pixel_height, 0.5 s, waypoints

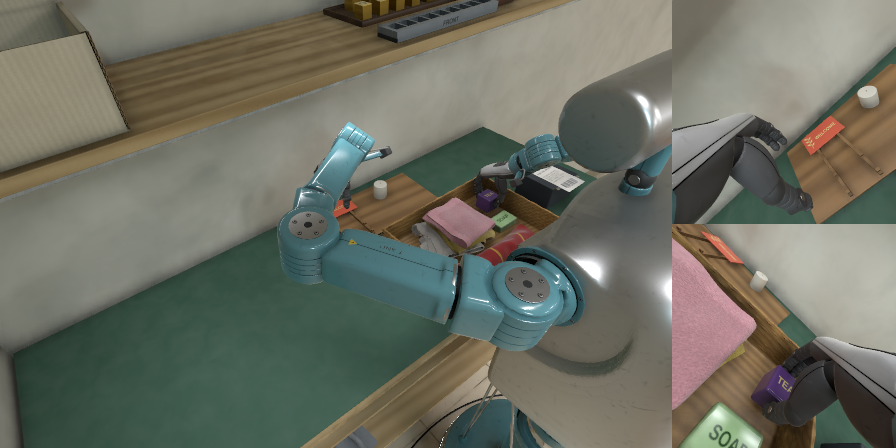R 392 748 927, 0 100 0, -58 0 82, 41, tips 15 18 124, 21 74 126, 4 74 125. L -36 622 814, 0 100 0, 56 0 -83, 77, tips 15 -1 125, 21 -93 126, 4 -93 125. Base. Camera 794, -4 66 75, 100 6 0

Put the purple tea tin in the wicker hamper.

R486199039500500500485t500508499i500496499m500497500 L335193173500500500501t500499500i500501500m500500500 B500500500
